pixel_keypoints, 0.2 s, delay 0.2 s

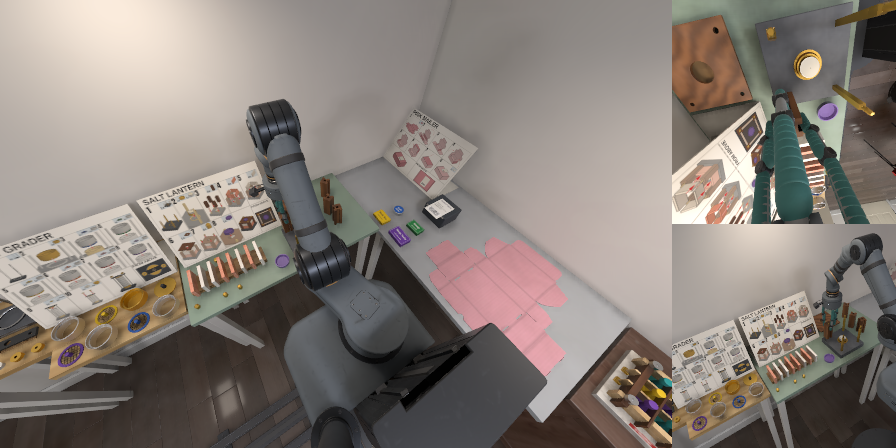R -198 -37 904, -1 59 81, 88 38 -27, 52. Base. Camera 839, 0 -59 -81

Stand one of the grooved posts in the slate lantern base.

R454432481450460486468472480 B500500500
